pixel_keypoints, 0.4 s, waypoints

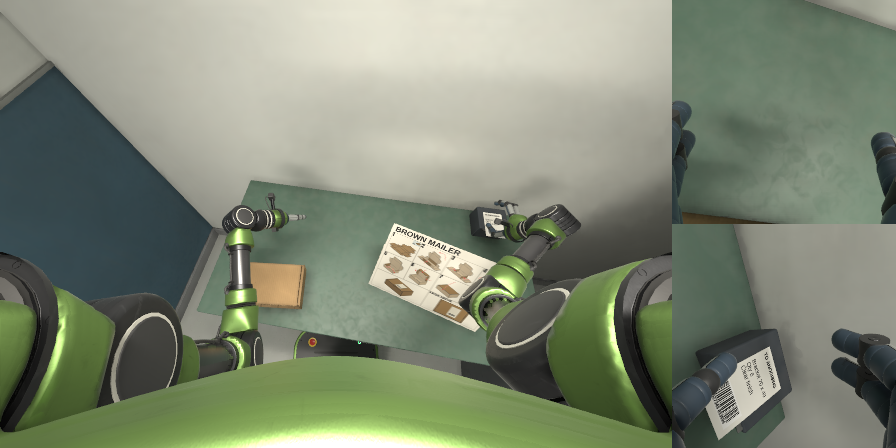R 595 -32 908, -1 -40 92, 24 -89 -38, 69, tips 0 -44 145, 12 43 147, -12 43 147. L -197 -22 911, 3 -5 100, 100 -5 -3, 126, tips 0 75 145, 12 -74 147, -12 -74 147. Base. Head 0 62. Camera 981, 0 -47 -88

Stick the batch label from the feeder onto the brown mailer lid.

R681531559659531553668495558t500501500i500499500m500499500 L438491500t500500500i500501500m500500500 B500500500
